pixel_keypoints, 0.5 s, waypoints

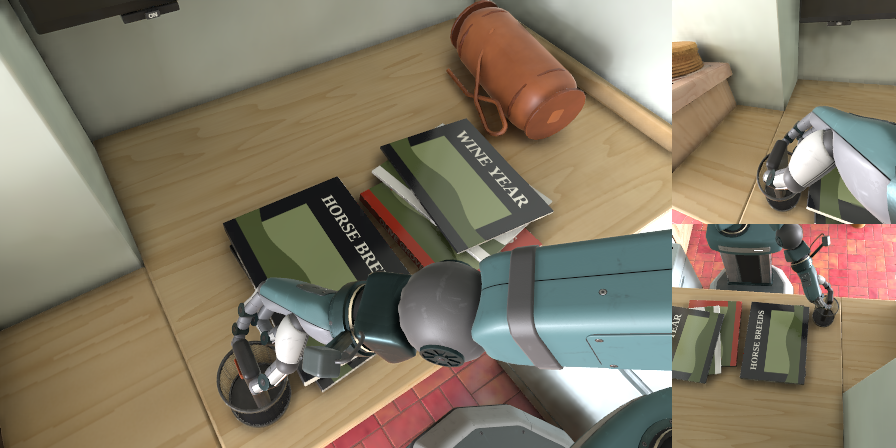R -93 144 462, -56 74 37, -47 -65 59, 25, tips 15 18 124, 16 72 125, 6 43 72. Camera 614, 4 -57 -82

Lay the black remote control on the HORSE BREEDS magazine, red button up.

R472541392412692411401655395t502516497i501485497m500500495
